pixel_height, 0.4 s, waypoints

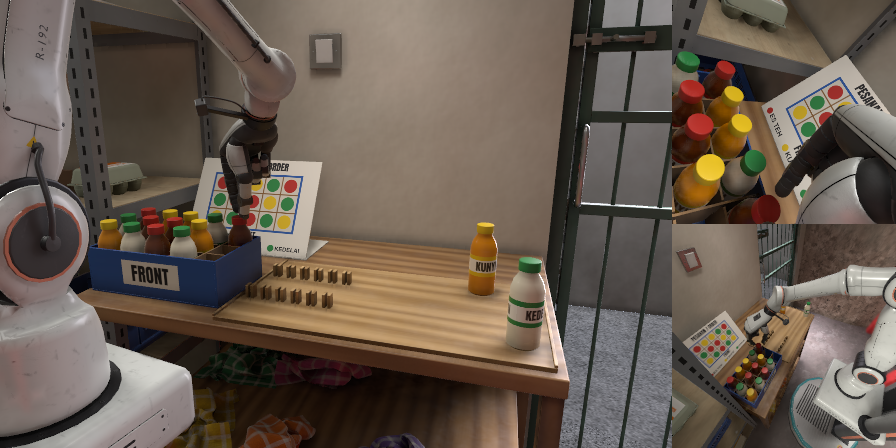R -199 216 994, 0 100 1, -45 -1 89, 18, tips 22 38 177, 22 91 179, 9 64 89, -14 61 80, -31 59 73. Camera 379, 0 25 97, 100 0 0

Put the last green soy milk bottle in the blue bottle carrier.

R273201180500500500512t499492499i499511499m499498512r500498511l501497509
